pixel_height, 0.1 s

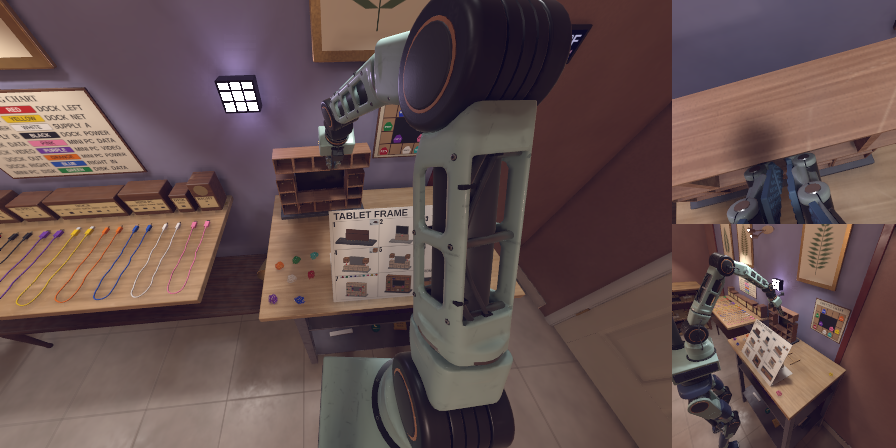R -11 436 672, -7 83 55, 99 0 13, 7. Base. Camera 705, 0 75 67, 100 0 0

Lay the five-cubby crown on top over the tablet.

R329163262501500501493
